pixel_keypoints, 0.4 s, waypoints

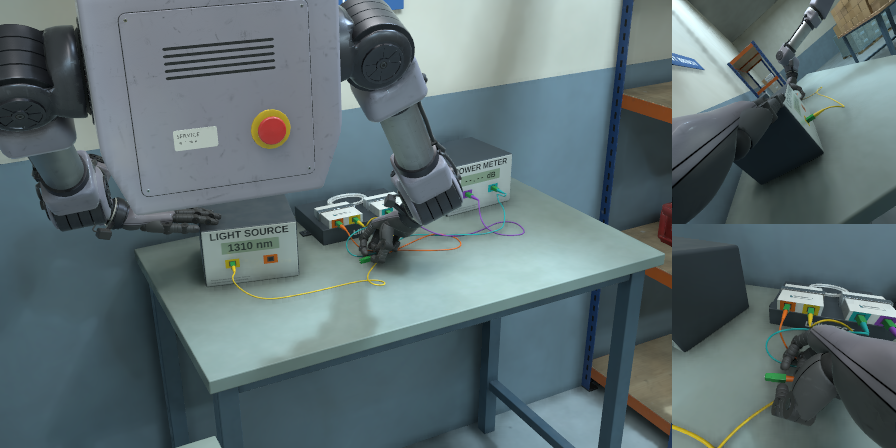R 73 80 1772, -41 90 13, -34 -28 90, 9, tips 16 30 109, 22 64 110, 5 44 74, -11 40 66, -27 38 60. L -328 58 1672, 40 76 50, -85 52 -11, 29, tips 56 -104 74, 30 -143 97, 5 -154 102, -20 -145 97, -44 -122 85. Base. Camera 789, -3 -92 -40

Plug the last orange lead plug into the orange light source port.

R555484501534561502530555499t500500500i500500501m500499500r500501500l500500500 L316484502335559500349548500t499499500i498515513m500518517r500503503 B500500500
